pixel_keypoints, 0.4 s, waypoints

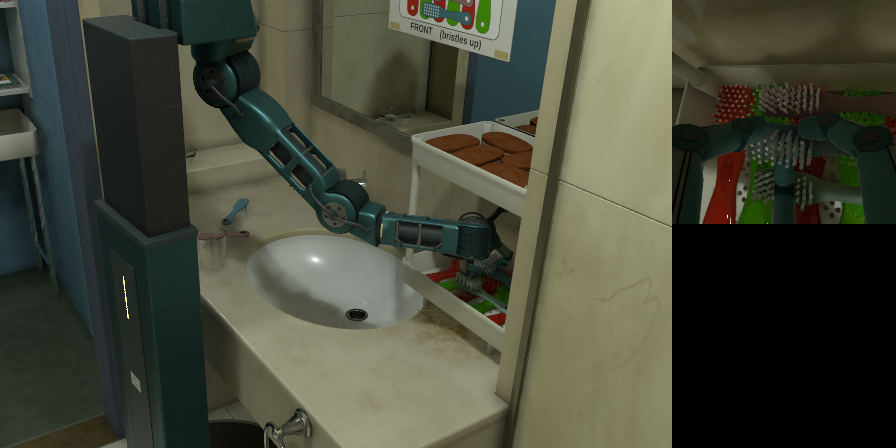R 333 81 1569, 38 47 80, 17 81 -56, 34, tips 0 -25 151, 20 11 151, -25 14 153. Base. Camera 855, 3 -90 -43

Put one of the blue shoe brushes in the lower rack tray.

R637515499645532503654573496t500491501i510506502m496502500 B500500500
